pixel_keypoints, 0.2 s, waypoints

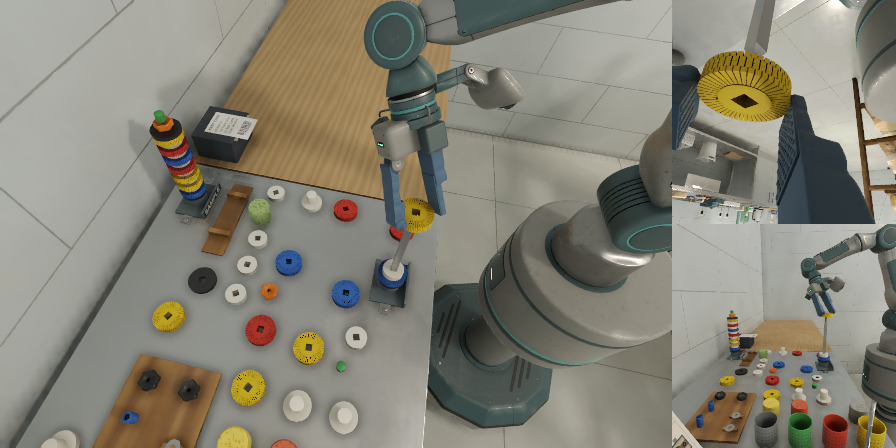R 152 -27 559, 30 86 42, 89 -41 21, 56. Camera 714, 4 -55 -83

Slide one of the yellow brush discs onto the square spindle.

R577376531576495531608472525
